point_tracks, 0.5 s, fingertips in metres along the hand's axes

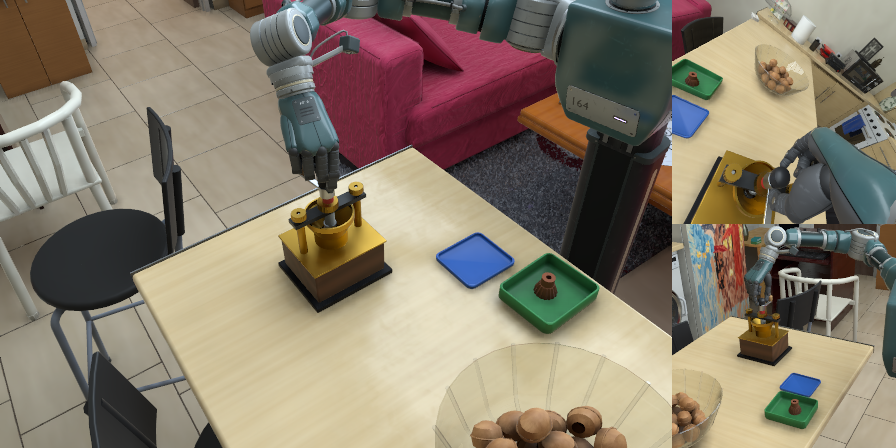R -18 -74 950, 7 73 68, 34 63 -70, 17, tips 15 25 124, 15 70 125, 7 44 73, -10 41 66, -21 39 59. Camera 796, -7 -74 -67
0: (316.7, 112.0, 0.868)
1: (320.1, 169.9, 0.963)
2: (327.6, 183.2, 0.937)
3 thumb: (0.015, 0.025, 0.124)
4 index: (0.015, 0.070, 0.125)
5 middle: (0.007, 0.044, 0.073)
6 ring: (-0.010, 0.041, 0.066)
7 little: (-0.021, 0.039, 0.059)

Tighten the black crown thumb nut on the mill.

0: (317.6, 112.5, 0.868)
1: (319.2, 175.7, 0.953)
2: (330.0, 179.0, 0.944)
3 thumb: (0.015, 0.033, 0.123)
4 index: (0.016, 0.062, 0.124)
6 ring: (-0.010, 0.040, 0.065)
